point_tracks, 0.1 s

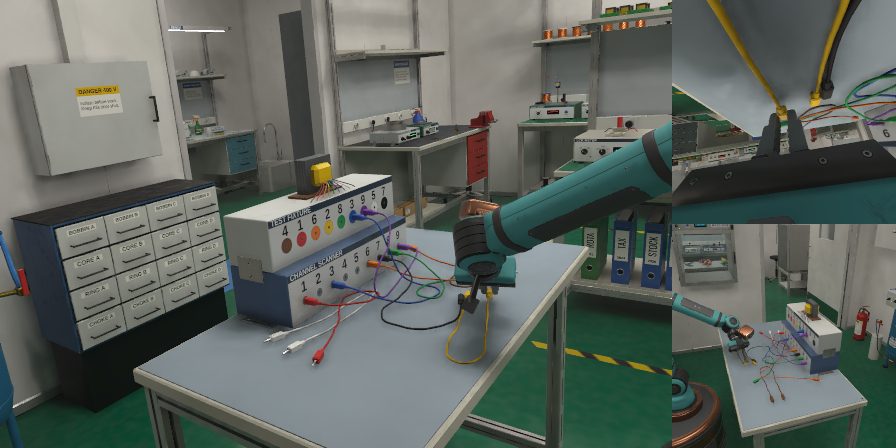R 321 134 1118, 32 44 84, -93 -1 37, 12. Camera 481, -9 -96 -26
0: (483.2, 265.5, 1.018)
1: (496.4, 287.4, 1.112)
2: (480.8, 286.6, 1.124)

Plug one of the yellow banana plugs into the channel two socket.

0: (481.0, 250.3, 0.970)
1: (487.2, 274.1, 1.070)
2: (476.9, 274.0, 1.076)
